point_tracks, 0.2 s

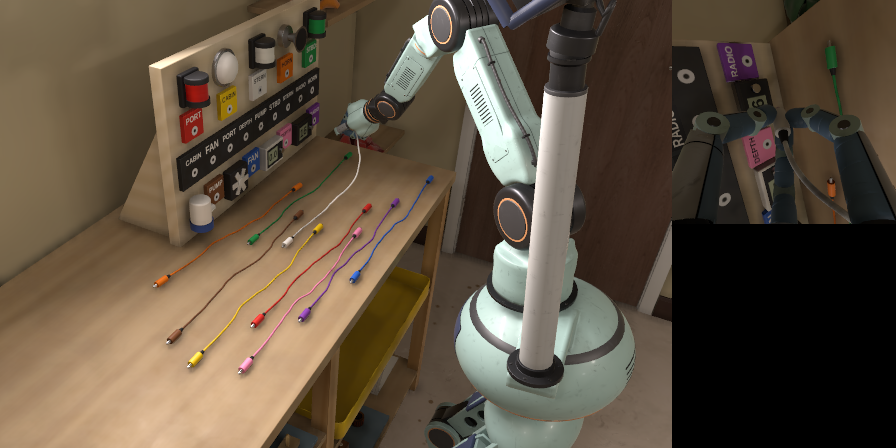R 22 -254 1743, -46 15 88, -3 98 -18, 8, tips 0 -16 145, 9 5 143, -8 5 143. Base. Camera 877, 4 -83 -56
0: (365.8, 115.0, 1.637)
1: (343.5, 123.2, 1.745)
2: (343.2, 133.1, 1.740)
3: (0.000, -0.016, 0.145)
4: (0.009, 0.005, 0.143)
5: (-0.008, 0.005, 0.143)
base: (0.000, 0.000, 0.000)

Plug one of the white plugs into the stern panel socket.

0: (368.3, 117.4, 1.630)
1: (337.1, 120.1, 1.722)
2: (337.4, 129.6, 1.721)
3: (0.000, 0.005, 0.133)
4: (-0.012, -0.008, 0.127)
5: (0.011, -0.007, 0.129)
